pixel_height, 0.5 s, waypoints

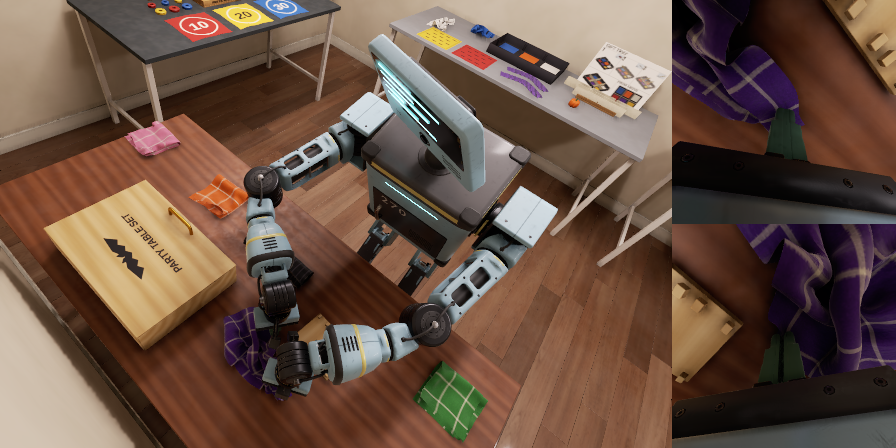R 12 991 405, 0 100 0, -97 1 -26, 2. L 52 989 254, -3 100 0, 97 3 -24, 0. Base. Camera 1005, 15 76 63, 98 -19 0

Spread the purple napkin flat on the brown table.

R273330009501500500502 L283388025500500498500 B500500500
